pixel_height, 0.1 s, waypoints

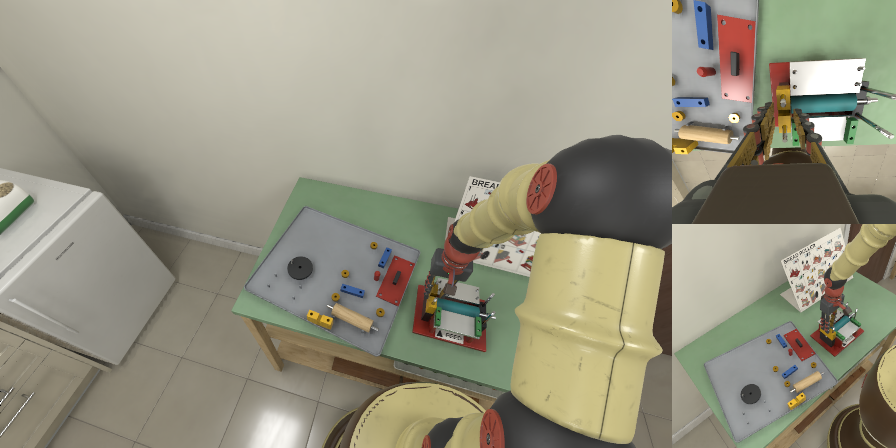R 292 829 399, 0 100 0, 96 0 -27, 31. Base. Camera 974, 0 79 62, 100 0 0

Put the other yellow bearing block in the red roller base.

R436284190500499500505 B500500500
